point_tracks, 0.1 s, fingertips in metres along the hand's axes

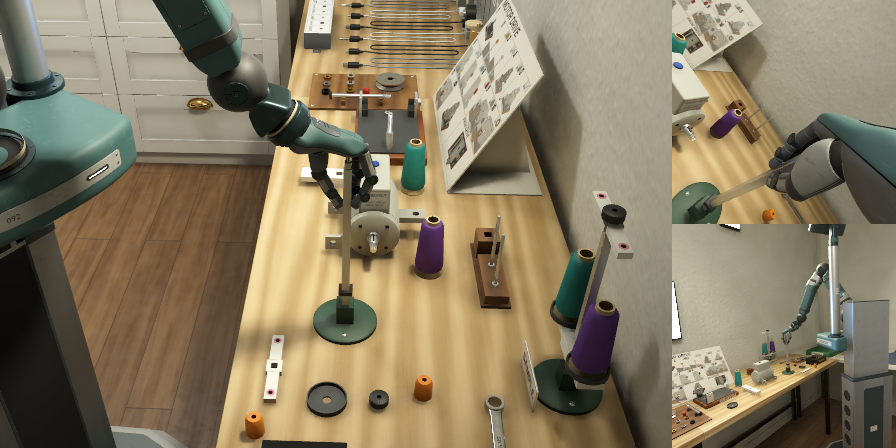R 14 -37 1057, 14 84 53, 97 -21 8, 5, tips 16 36 124, 24 55 125, 6 59 126. Base. Camera 848, 0 -80 -60
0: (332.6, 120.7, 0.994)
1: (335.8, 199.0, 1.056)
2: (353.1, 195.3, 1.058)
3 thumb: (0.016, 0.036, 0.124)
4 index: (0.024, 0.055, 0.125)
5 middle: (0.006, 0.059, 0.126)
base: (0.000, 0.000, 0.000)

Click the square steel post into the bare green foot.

0: (333.4, 120.8, 0.992)
1: (337.6, 198.9, 1.055)
2: (352.9, 195.7, 1.056)
3 thumb: (0.016, 0.037, 0.124)
4 index: (0.024, 0.054, 0.125)
5 middle: (0.006, 0.058, 0.126)
base: (0.000, 0.000, 0.001)
